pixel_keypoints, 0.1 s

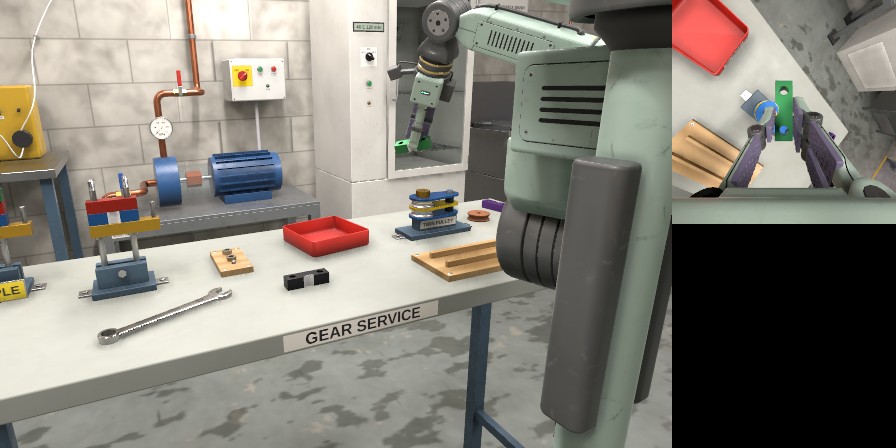R 169 -185 1010, -11 72 68, 33 -62 71, 21. Base. Camera 336, -2 -96 -29

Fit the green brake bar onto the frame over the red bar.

R567279481554363490555356475
